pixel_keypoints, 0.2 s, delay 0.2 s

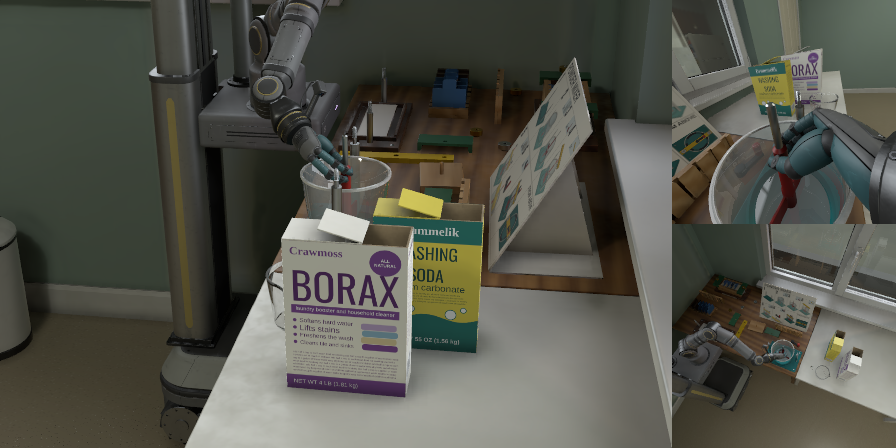R 19 -94 1825, 81 58 11, -16 39 -91, 9, tips 12 26 104, 17 46 105, 2 49 105. Base. Camera 821, -1 -91 -42

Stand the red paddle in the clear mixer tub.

R455361500511415501508426499t500498500i500502500m500502500 B500500500
